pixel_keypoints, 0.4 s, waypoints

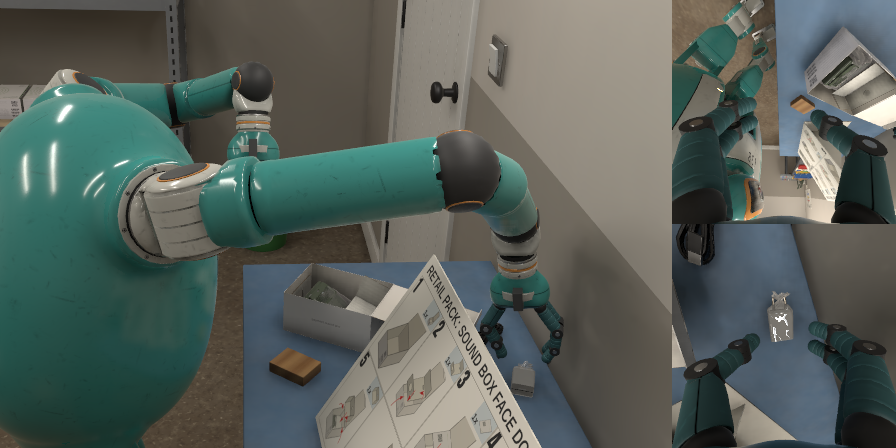R 303 203 1306, 16 90 41, 96 -3 -29, 54, tips 0 -36 145, 12 35 146, -12 35 147. L -145 -14 1424, 0 100 2, 100 0 9, 59, tips 0 39 145, 12 -38 146, -12 -38 147. Base. Camera 834, 4 -89 -46

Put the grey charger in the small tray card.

R680636517660727516709730515t500500500i500500500m500500500 L417385500442487500394487500t500500500i500500500m500500500 B500500500
